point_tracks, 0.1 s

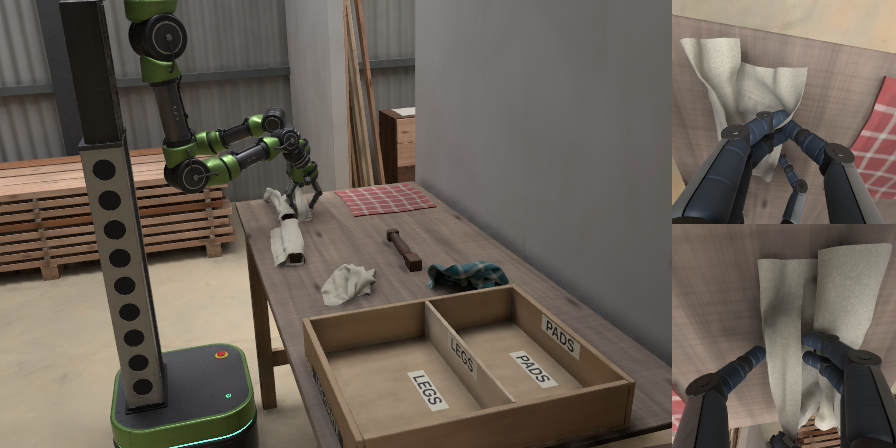R -111 -65 2066, -7 90 43, -96 5 -27, 40, tips 0 -29 145, 12 28 147, -12 28 147. L -125 -144 2152, 6 96 28, 95 -14 27, 0, tips 0 7 146, 12 -3 148, -12 -1 147. Base. Camera 685, -4 -94 -35
0: (303.6, 170.0, 2.015)
1: (310.5, 203.3, 2.074)
2: (293.0, 204.0, 2.058)
3: (0.000, -0.029, 0.145)
4: (0.012, 0.028, 0.147)
5: (-0.012, 0.028, 0.147)
10: (296.2, 147.3, 2.118)
11: (301.7, 181.2, 2.155)
12: (296.1, 181.9, 2.149)
13: (0.000, 0.007, 0.146)
14: (0.012, -0.003, 0.148)
15: (-0.012, -0.001, 0.147)
base: (0.000, 0.000, 0.000)

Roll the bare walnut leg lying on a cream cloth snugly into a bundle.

0: (304.9, 172.7, 2.019)
1: (311.8, 205.8, 2.079)
2: (294.2, 206.6, 2.063)
3: (0.000, -0.029, 0.146)
10: (296.1, 147.2, 2.119)
11: (301.7, 181.1, 2.154)
12: (296.1, 181.8, 2.149)
13: (0.000, -0.002, 0.142)
14: (0.012, 0.005, 0.144)
15: (-0.012, 0.005, 0.144)
